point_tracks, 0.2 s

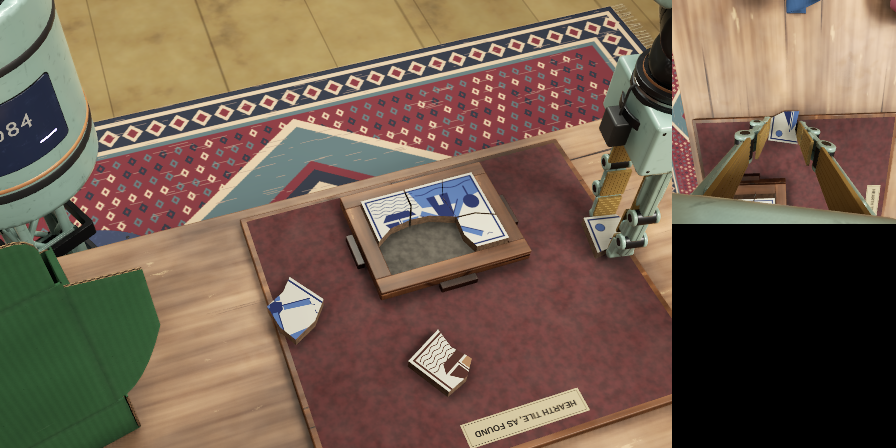R 365 -1 1081, 0 61 79, 15 78 -61, 52. Camera 900, 0 -61 -79
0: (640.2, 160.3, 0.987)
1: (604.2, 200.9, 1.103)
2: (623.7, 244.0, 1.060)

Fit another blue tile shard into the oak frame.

0: (645.3, 146.1, 0.967)
1: (608.7, 191.4, 1.081)
2: (626.8, 229.8, 1.042)
